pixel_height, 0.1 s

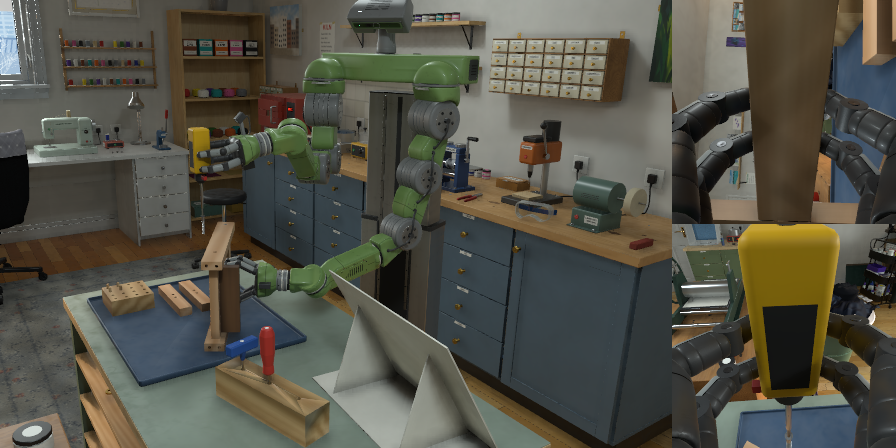R -325 267 1461, -86 17 -49, -50 0 87, 34, tips 18 -23 144, 18 28 145, -18 28 145, -18 -22 144. L -301 617 1577, -100 -3 -2, -3 100 0, 42, tips 18 31 144, 18 -27 144, -18 -27 144, -18 32 145. Base. Camera 747, 0 28 96, 100 -2 0

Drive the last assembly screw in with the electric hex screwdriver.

R208170456500495500485t500544471i501438456m501438455r500557451 L222279126499500500485t500451473i502558459m502558458r502436455
